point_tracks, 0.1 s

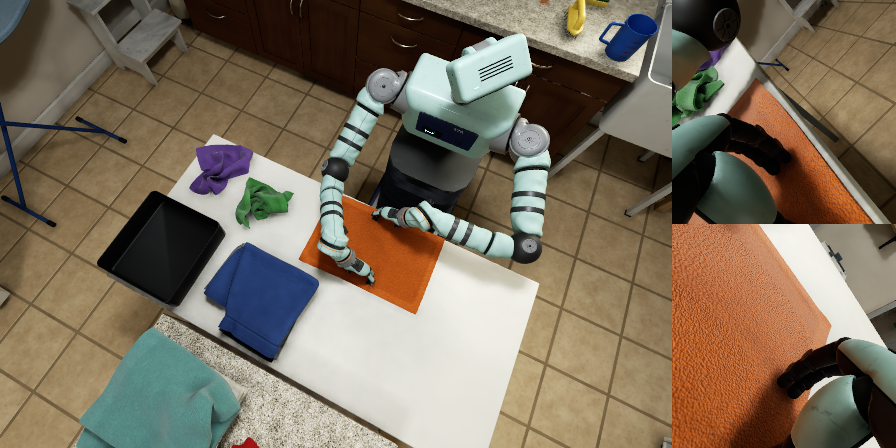R 75 166 1227, -5 47 88, 89 42 -17, 57, tips 12 5 105, 17 75 105, 4 74 105. L 174 -9 1298, -3 37 93, 89 42 -14, 58, tips 12 -4 105, 18 -74 105, 3 -74 105. Base. Camera 2014, 1 -37 -93
0: (362.2, 260.2, 1.121)
1: (347.3, 269.1, 1.234)
2: (368.9, 279.7, 1.220)
3: (0.012, 0.005, 0.105)
4: (0.017, 0.075, 0.105)
5: (0.004, 0.074, 0.105)
10: (391.6, 205.9, 1.187)
11: (396.2, 225.1, 1.293)
12: (375.4, 215.5, 1.304)
13: (0.012, -0.004, 0.105)
14: (0.018, -0.074, 0.105)
15: (0.003, -0.074, 0.105)
base: (0.000, 0.000, 0.000)

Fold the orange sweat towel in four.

0: (361.8, 260.6, 1.124)
1: (349.6, 270.7, 1.235)
2: (366.2, 278.7, 1.225)
3: (0.013, 0.008, 0.105)
4: (0.018, 0.070, 0.105)
5: (0.004, 0.070, 0.105)
10: (391.5, 206.2, 1.187)
11: (394.8, 224.8, 1.294)
12: (376.6, 216.4, 1.304)
13: (0.012, -0.009, 0.105)
14: (0.018, -0.068, 0.105)
15: (0.003, -0.070, 0.105)
